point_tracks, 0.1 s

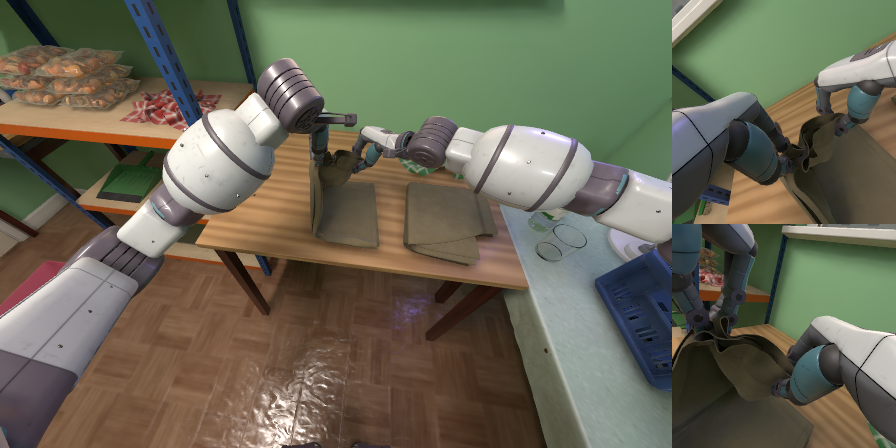R 61 -181 721, -42 43 80, -33 -89 31, 0, tips 25 44 155, 30 65 155, 11 62 155. L -44 -182 639, 0 54 84, -5 84 -54, 0, tips 21 -43 154, 31 -64 155, 5 -59 153. Base. Head 0 52. Camera 1384, 0 -62 -78
0: (377.8, 134.0, 0.625)
1: (356.6, 165.7, 0.718)
2: (354.2, 160.2, 0.724)
3: (0.025, 0.044, 0.155)
4: (0.030, 0.065, 0.155)
5: (0.011, 0.062, 0.155)
10: (315.2, 113.1, 0.538)
11: (318.2, 157.4, 0.633)
12: (318.9, 152.3, 0.644)
13: (0.021, -0.043, 0.154)
14: (0.031, -0.064, 0.155)
15: (0.005, -0.059, 0.153)
base: (0.000, 0.000, 0.000)
head: (0.001, 0.902)

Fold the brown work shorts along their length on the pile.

0: (375.2, 128.5, 0.623)
1: (356.2, 161.6, 0.718)
2: (353.2, 156.4, 0.723)
3: (0.026, 0.085, 0.137)
4: (0.029, 0.039, 0.143)
5: (0.007, 0.049, 0.148)
10: (314.7, 112.7, 0.537)
11: (317.8, 157.2, 0.632)
12: (318.5, 152.0, 0.643)
13: (0.026, -0.081, 0.136)
14: (0.028, -0.037, 0.142)
15: (0.007, -0.050, 0.148)
